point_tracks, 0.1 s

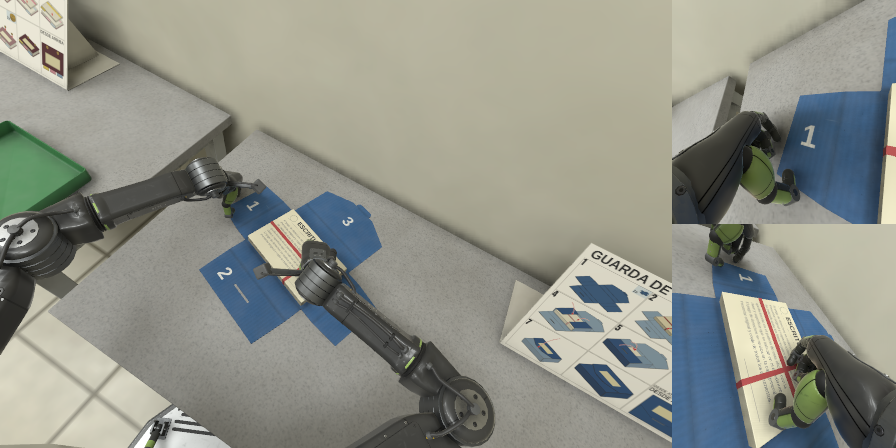R -68 112 793, -15 52 84, 7 -84 54, 27, tips 15 18 106, 16 76 107, 6 44 74, -10 40 66, -22 39 60. L -271 -50 888, -14 63 76, -5 77 -64, 28, tips 16 -18 106, 16 -77 107, 6 -44 74, -10 -40 66, -22 -39 60. Base. Camera 751, 14 -54 -83
0: (311.2, 246.7, 0.693)
1: (305.4, 279.1, 0.781)
2: (307.6, 261.0, 0.806)
3: (0.015, 0.018, 0.106)
4: (0.016, 0.076, 0.107)
5: (0.006, 0.044, 0.074)
6: (-0.010, 0.040, 0.066)
7: (-0.022, 0.039, 0.060)
10: (229.5, 170.5, 0.797)
11: (231.7, 210.8, 0.873)
12: (236.0, 197.8, 0.903)
13: (0.016, -0.018, 0.106)
14: (0.016, -0.077, 0.107)
15: (0.006, -0.044, 0.074)
16: (-0.010, -0.040, 0.066)
17: (-0.022, -0.039, 0.060)
base: (0.000, 0.000, 0.000)

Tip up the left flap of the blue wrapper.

0: (310.9, 249.4, 0.701)
1: (305.1, 282.1, 0.788)
2: (307.4, 262.6, 0.815)
3: (0.018, 0.015, 0.107)
4: (0.015, 0.078, 0.108)
7: (-0.021, 0.039, 0.060)
10: (230.1, 170.6, 0.798)
11: (232.2, 210.9, 0.874)
12: (236.5, 197.9, 0.905)
13: (0.016, -0.017, 0.106)
17: (-0.021, -0.039, 0.060)
